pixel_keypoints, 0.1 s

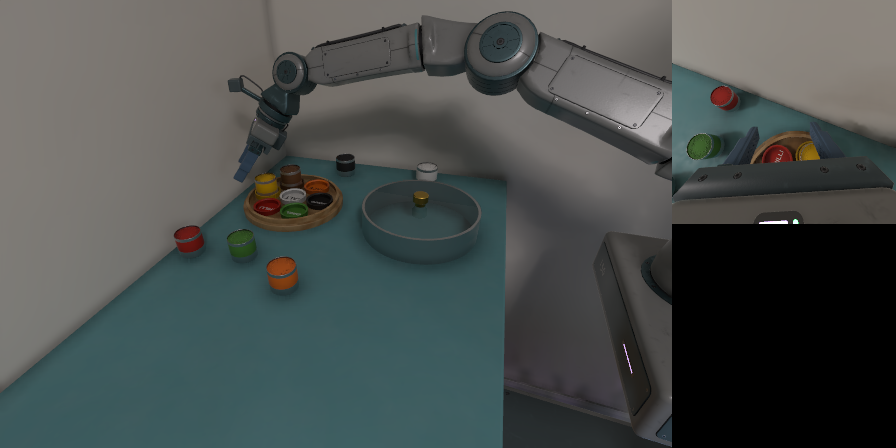R -200 -122 784, -56 72 42, -10 -55 83, 72. Base. Camera 1294, -5 -83 -55

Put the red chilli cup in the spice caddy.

R414360436381445446393414451 B500500500
